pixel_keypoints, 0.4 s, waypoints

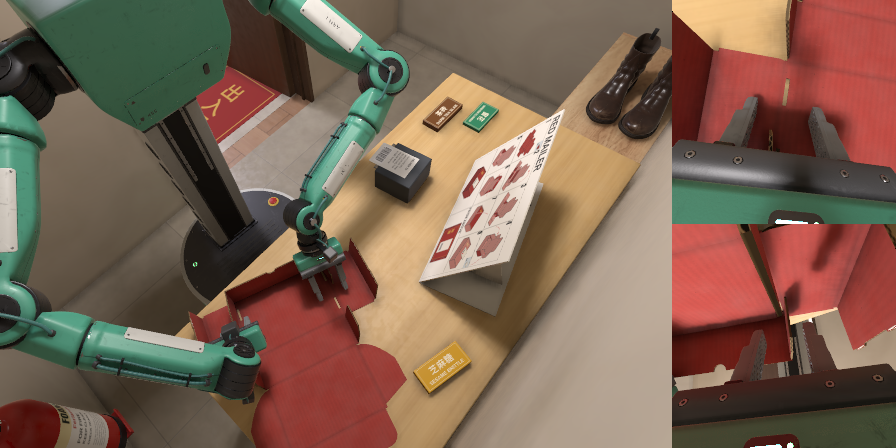R -225 234 960, -23 -16 96, -91 39 -15, 40. L -10 160 1034, 30 84 45, -90 40 -15, 56. Base. Camera 994, -8 -50 -86

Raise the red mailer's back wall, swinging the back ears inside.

R416749456427695461401714461 L479536505481607503509587504 B500500500
